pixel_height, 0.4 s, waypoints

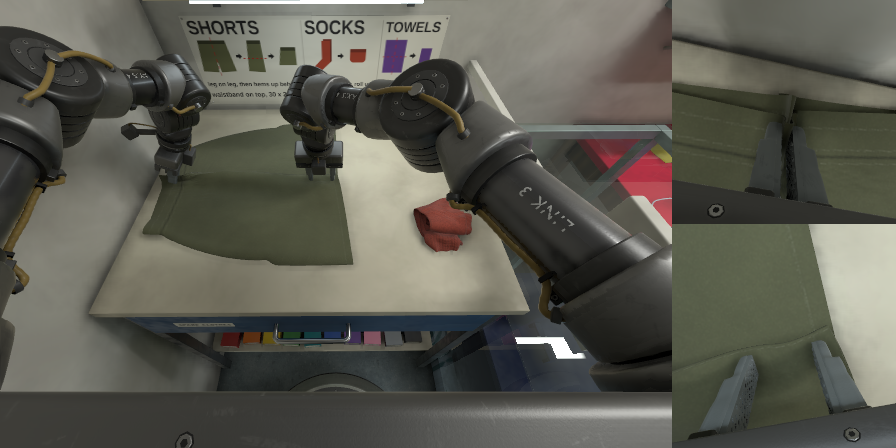R -39 539 544, 0 97 26, 100 0 -1, 46. L -427 532 532, -43 90 0, 1 0 100, 6. Base. Head 0 54. Camera 696, 0 81 58, 100 0 0

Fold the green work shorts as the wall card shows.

R321175154500500500490 L173176164500500500499 B500500500 E500500
